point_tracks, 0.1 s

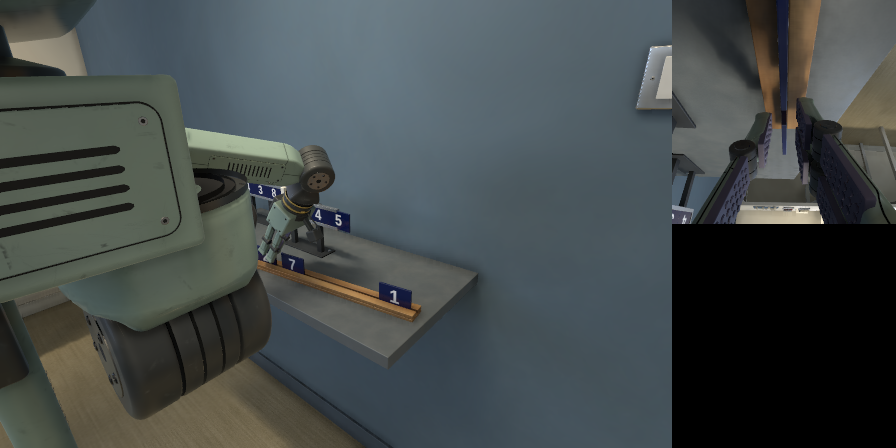R -146 58 850, -43 67 61, -59 31 -75, 20. Base. Camera 403, -4 -93 -35
0: (290.3, 212.9, 0.776)
1: (278.2, 245.0, 0.865)
2: (265.9, 251.3, 0.835)
base: (0.000, 0.000, 0.000)

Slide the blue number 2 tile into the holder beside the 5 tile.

0: (290.2, 212.9, 0.776)
1: (275.2, 246.6, 0.857)
2: (269.0, 249.7, 0.842)
